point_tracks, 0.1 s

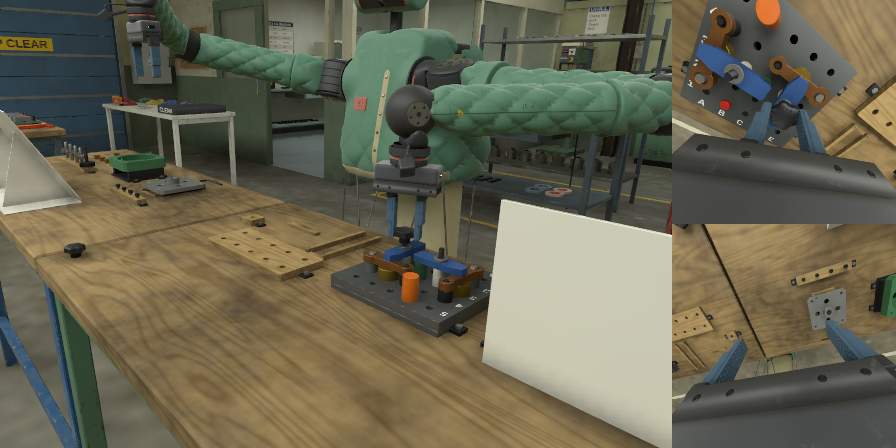R -487 -393 1260, -1 95 31, -64 -24 73, 110. L 123 13 870, -1 95 31, -91 -13 38, 36. Base. Camera 382, 1 -95 -31
0: (141.5, 21.2, 1.222)
1: (156.2, 71.7, 1.212)
2: (137.9, 70.8, 1.307)
10: (407.7, 163.7, 0.833)
11: (389.1, 228.1, 0.880)
12: (419.4, 232.4, 0.859)
base: (0.000, 0.000, 0.000)

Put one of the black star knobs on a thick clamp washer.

0: (141.4, 21.5, 1.223)
1: (156.1, 72.0, 1.213)
2: (137.9, 71.1, 1.307)
10: (407.4, 164.7, 0.834)
11: (394.7, 227.7, 0.888)
12: (413.0, 234.4, 0.853)
